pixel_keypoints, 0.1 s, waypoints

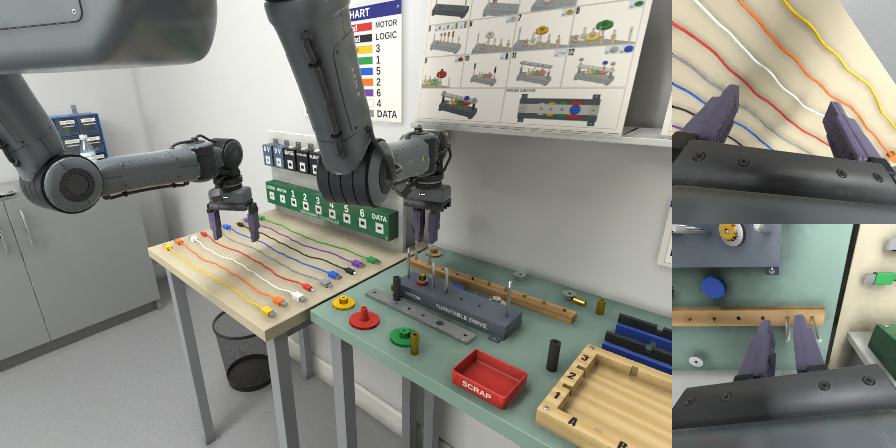R 211 28 984, 5 94 35, -80 -17 58, 24. L -253 28 1068, 5 94 35, -97 -4 25, 94. Base. Camera 1261, -5 -94 -35

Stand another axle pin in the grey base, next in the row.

R591446513598522513581517512 L393447500 B500500500
